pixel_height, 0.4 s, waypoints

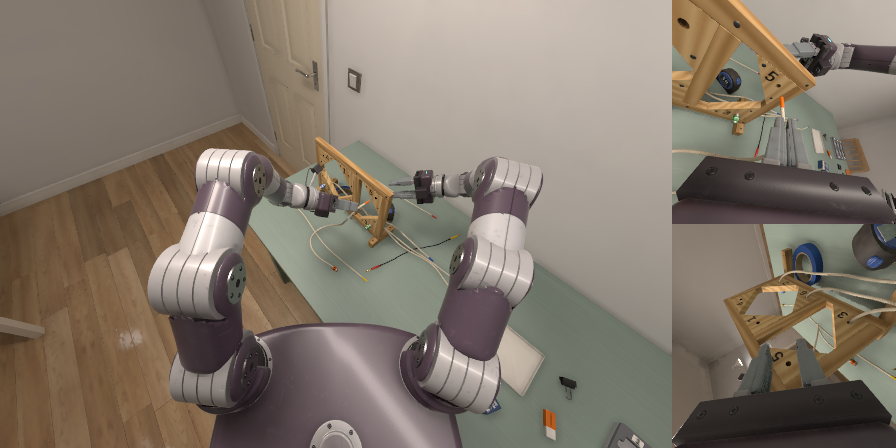R 196 588 570, -85 41 33, 30 89 -35, 36. L 52 577 483, 91 40 12, 36 -62 -70, 4. Base. Head 0 54. Camera 825, 0 81 59, 100 0 0

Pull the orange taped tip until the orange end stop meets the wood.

R392188236500500500500 L354206241500499500496 B500500500
